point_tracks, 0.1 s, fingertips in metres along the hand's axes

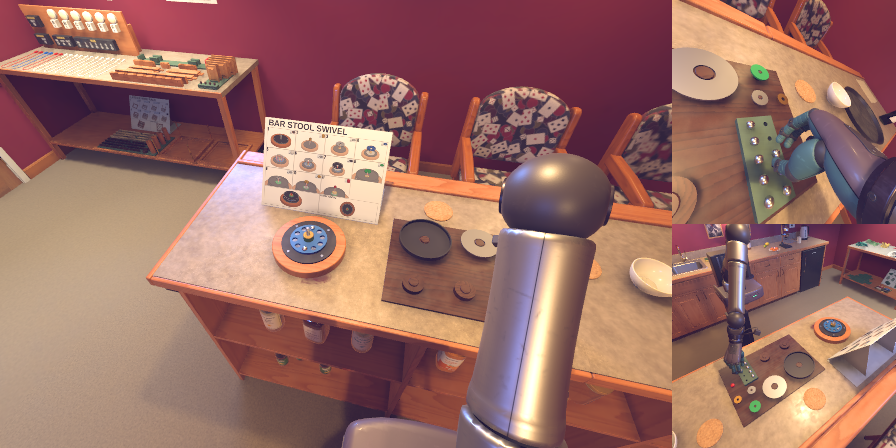R 494 172 822, 0 68 73, 84 -40 38, 22, tips 15 28 125, 24 66 126, 6 66 125, -10 40 66, -22 39 60. Base. Camera 774, 0 -68 -73
0: (544.3, 261.2, 0.734)
1: (517.1, 292.1, 0.814)
2: (526.9, 284.4, 0.829)
3 thumb: (0.015, 0.028, 0.125)
4 index: (0.024, 0.066, 0.126)
5 middle: (0.006, 0.066, 0.125)
6 ring: (-0.010, 0.040, 0.066)
7 little: (-0.022, 0.039, 0.060)
base: (0.000, 0.000, 0.000)

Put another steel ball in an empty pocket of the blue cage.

0: (540.9, 265.2, 0.746)
1: (514.3, 295.3, 0.826)
2: (524.0, 287.7, 0.842)
3 thumb: (0.015, 0.029, 0.125)
4 index: (0.024, 0.065, 0.126)
6 ring: (-0.010, 0.040, 0.065)
7 little: (-0.021, 0.039, 0.060)
